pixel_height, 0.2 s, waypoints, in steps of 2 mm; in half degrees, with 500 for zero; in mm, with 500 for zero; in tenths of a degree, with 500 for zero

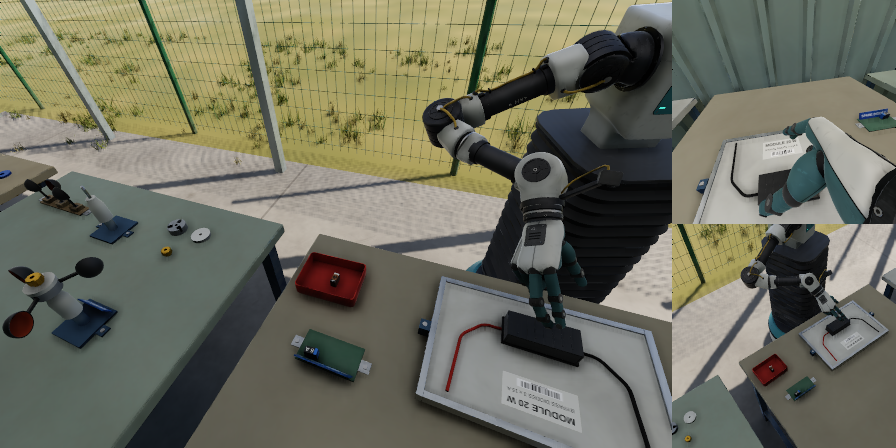R 361 486 303, 42 75 -51, -75 -4 -66, 96, tips 15 -12 123, 24 104 125, 6 107 125, -10 40 65, -22 39 59. Base. Camera 1442, -5 68 73, 100 7 0

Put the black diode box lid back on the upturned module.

R572291488491518492499t500498500i500502500m500500500r500500499l501500501 B500500500
